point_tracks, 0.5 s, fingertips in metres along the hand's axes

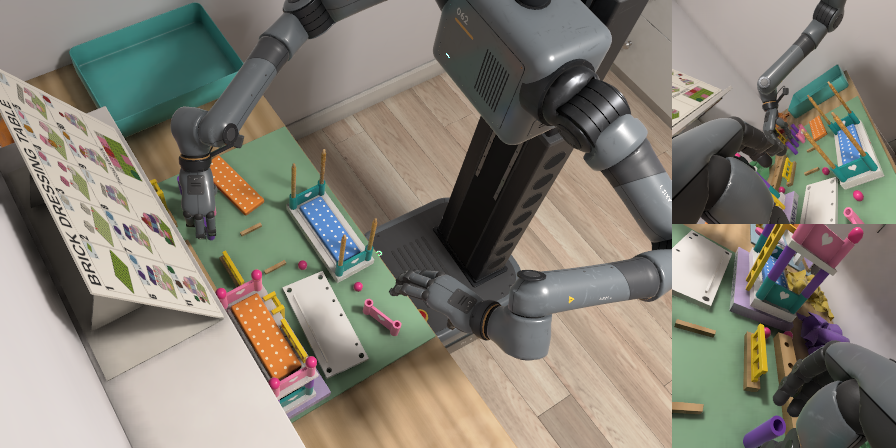R -275 -7 1530, -6 50 86, 4 87 -50, 34, tips 17 21 124, 26 72 125, 6 72 125, -13 40 67. L 168 139 1282, -33 28 90, 71 70 5, 96, tips 17 13 122, 29 -106 123, 6 -107 125, -18 -107 121. Base. Camera 1415, 6 -50 -86
0: (201.7, 189.5, 1.426)
1: (208.1, 209.0, 1.543)
2: (206.8, 230.6, 1.516)
3 thumb: (0.017, 0.021, 0.124)
4 index: (0.026, 0.072, 0.125)
5 middle: (0.006, 0.072, 0.125)
6 ring: (-0.013, 0.040, 0.067)
10: (460.6, 287.3, 1.174)
11: (450.9, 322.4, 1.285)
12: (405.4, 277.9, 1.280)
13 thumb: (0.017, 0.013, 0.122)
14 index: (0.029, -0.106, 0.123)
15 middle: (0.006, -0.107, 0.125)
16 ring: (-0.018, -0.107, 0.121)
base: (0.000, 0.000, 0.000)

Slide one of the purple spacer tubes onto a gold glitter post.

0: (202.6, 192.0, 1.436)
1: (208.8, 211.7, 1.552)
2: (207.5, 232.3, 1.526)
3 thumb: (0.017, 0.025, 0.124)
4 index: (0.025, 0.070, 0.125)
5 middle: (0.006, 0.069, 0.125)
6 ring: (-0.013, 0.041, 0.066)
10: (460.5, 287.2, 1.174)
11: (450.8, 322.3, 1.285)
12: (405.3, 277.7, 1.280)
